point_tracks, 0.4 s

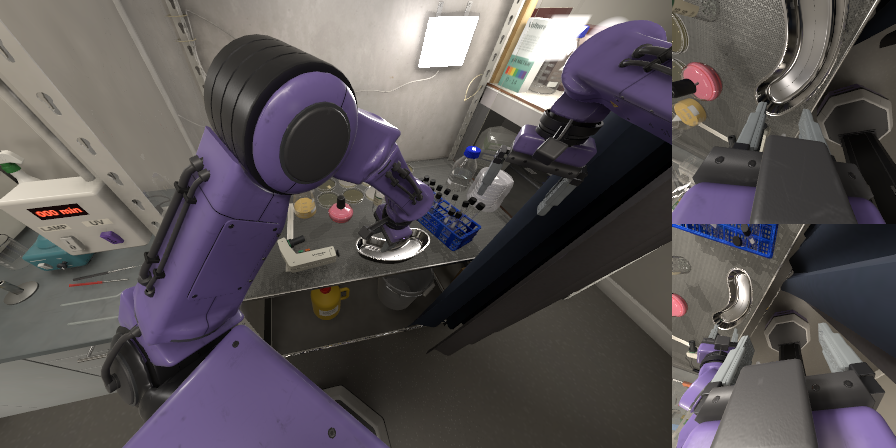R 344 -54 436, 0 67 74, 83 41 -37, 94. L 130 43 636, -8 46 88, 35 84 -41, 48. Camera 616, 0 -67 -74
0: (556.6, 136.4, 0.348)
1: (480.2, 185.3, 0.458)
2: (546.3, 206.7, 0.415)
10: (393.9, 217.8, 0.530)
11: (386.1, 249.0, 0.622)
12: (375.8, 228.1, 0.650)

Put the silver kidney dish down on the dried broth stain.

0: (556.7, 136.5, 0.348)
1: (480.2, 185.4, 0.458)
2: (546.3, 206.8, 0.415)
10: (420.9, 241.0, 0.542)
11: (407.7, 266.3, 0.638)
12: (400.2, 243.9, 0.665)
